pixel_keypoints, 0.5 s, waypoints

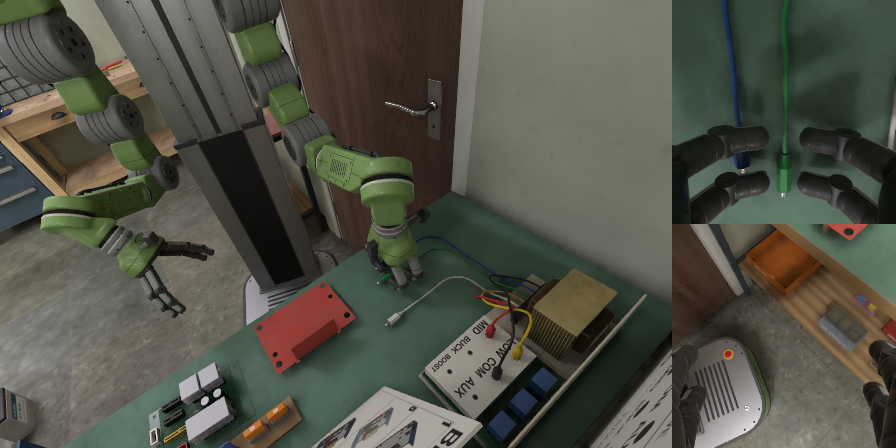R -323 125 714, 70 55 45, -14 73 -67, 126, tips 18 -74 147, 18 74 147, -18 74 147, -18 -74 147. L 122 103 677, 18 65 74, 51 58 -64, 20, tips 18 18 131, 18 -18 130, -18 -18 130, -18 18 131. Base. Camera 560, -19 -72 -67

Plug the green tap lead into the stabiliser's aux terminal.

R303541500 L553522509561583511551567505t500498500i500502500m500502500r500498500 B500500500
